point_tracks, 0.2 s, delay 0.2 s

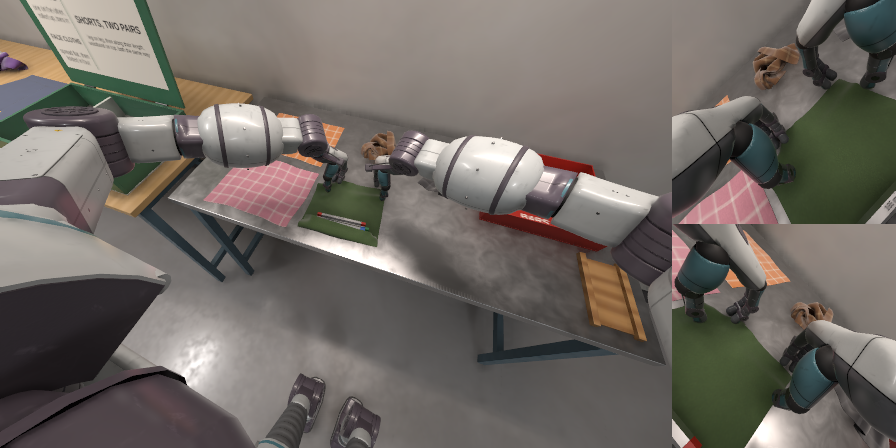R 156 -120 827, 1 63 78, -5 -78 63, 45, tips 21 27 153, 30 93 155, 6 91 154. L -10 -148 860, -9 65 75, -52 61 -60, 40, tips 21 -28 153, 30 -89 154, 6 -88 154. Base. Head 24 57. Camera 671, 0 -54 -84
0: (385.5, 159.5, 0.734)
1: (381.7, 195.0, 0.806)
2: (378.6, 182.2, 0.847)
3: (0.021, 0.027, 0.153)
4: (0.030, 0.093, 0.155)
5: (0.006, 0.091, 0.154)
10: (335.3, 153.0, 0.770)
11: (327.7, 186.4, 0.842)
12: (336.6, 177.9, 0.878)
13: (0.021, -0.028, 0.153)
14: (0.030, -0.089, 0.154)
15: (0.006, -0.088, 0.154)
base: (0.000, 0.000, 0.000)
head: (0.421, 1.001)

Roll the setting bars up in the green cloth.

0: (385.5, 159.2, 0.730)
1: (383.5, 193.8, 0.808)
2: (376.6, 181.4, 0.844)
3: (0.021, 0.026, 0.153)
4: (0.030, 0.090, 0.155)
5: (0.006, 0.090, 0.154)
10: (334.9, 153.9, 0.771)
11: (326.9, 187.4, 0.843)
12: (336.5, 178.1, 0.881)
13: (0.021, -0.027, 0.153)
14: (0.030, -0.096, 0.155)
15: (0.006, -0.089, 0.154)
head: (0.420, 1.001)
